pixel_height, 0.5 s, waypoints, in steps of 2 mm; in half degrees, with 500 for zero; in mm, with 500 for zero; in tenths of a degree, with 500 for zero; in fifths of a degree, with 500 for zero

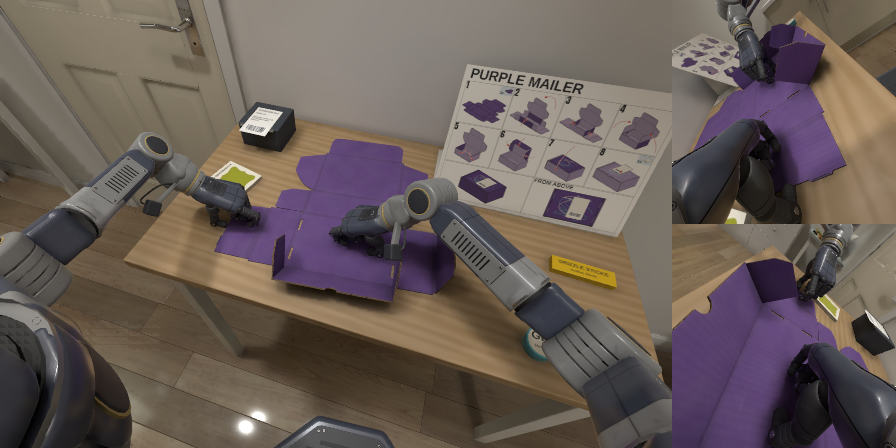R 47 607 403, 0 100 2, -92 -1 40, 29, tips 15 17 107, 16 77 107, 6 44 74, -10 40 66, -22 39 59. L -226 607 468, 9 100 0, -99 9 6, 30, tips 16 -16 107, 16 -77 108, 7 -43 74, -10 -40 66, -21 -39 59. Base. Head 12 52. Camera 1386, 0 79 62, 100 0 0

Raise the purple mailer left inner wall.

R356255381498499500502t498498502i499500502m500500500r500500500l500500501 L239224393499500494498t501498499i500500500m500500499r500500500l500500500 B500500500
